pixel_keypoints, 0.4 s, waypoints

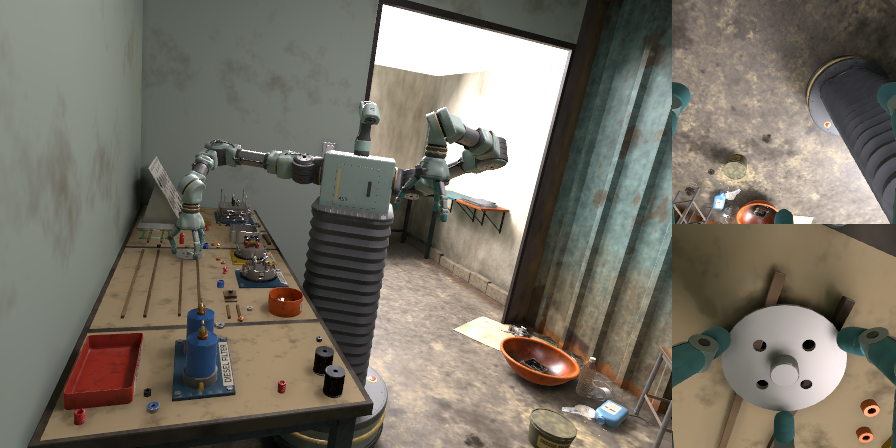R -536 100 1499, -11 96 24, 98 7 18, 89, tips 0 -52 146, 45 26 147, -45 26 147. L 253 -41 1160, -13 96 24, -99 -15 7, 142, tips 0 82 147, 71 -41 147, -71 -41 147. Base. Camera 550, 13 -96 -24

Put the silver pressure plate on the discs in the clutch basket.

R355493500342539501366540499t500500500i494496500m506496500 L595415500559471500616483500 B500500500
